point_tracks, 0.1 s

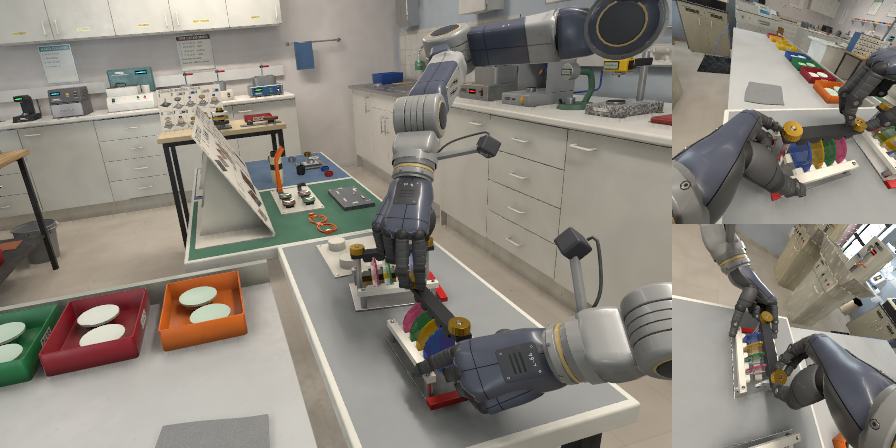R 115 75 659, 9 93 35, -37 36 -86, 17, tips 15 30 124, 25 62 125, 6 62 125, -10 41 57, -22 41 52. L 152 173 577, -15 36 92, 96 -16 22, 61, tips 15 4 125, 16 -98 126, 6 -45 63, -11 -43 56, -22 -42 51. Base. Camera 1274, -8 -93 -35
0: (413.4, 195.5, 0.617)
1: (418.3, 269.5, 0.675)
2: (412.6, 281.3, 0.644)
3: (0.015, 0.030, 0.124)
4: (0.025, 0.062, 0.125)
5: (0.006, 0.062, 0.125)
6: (-0.010, 0.041, 0.057)
7: (-0.022, 0.041, 0.052)
10: (502.8, 351.2, 0.467)
11: (484.7, 353.8, 0.586)
12: (426.2, 368.2, 0.568)
13: (0.015, 0.004, 0.125)
14: (0.016, -0.098, 0.126)
15: (0.006, -0.045, 0.063)
16: (-0.011, -0.043, 0.056)
17: (-0.022, -0.042, 0.051)
base: (0.000, 0.000, 0.000)

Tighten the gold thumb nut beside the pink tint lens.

0: (412.7, 195.4, 0.616)
1: (418.8, 272.2, 0.666)
2: (411.2, 278.5, 0.651)
3: (0.017, 0.045, 0.119)
4: (0.023, 0.055, 0.123)
5: (0.006, 0.057, 0.123)
6: (-0.010, 0.042, 0.056)
7: (-0.021, 0.041, 0.052)
10: (501.9, 352.1, 0.468)
11: (479.8, 355.6, 0.586)
12: (431.8, 367.5, 0.571)
13: (0.015, -0.031, 0.125)
14: (0.017, -0.062, 0.127)
17: (-0.022, -0.042, 0.050)
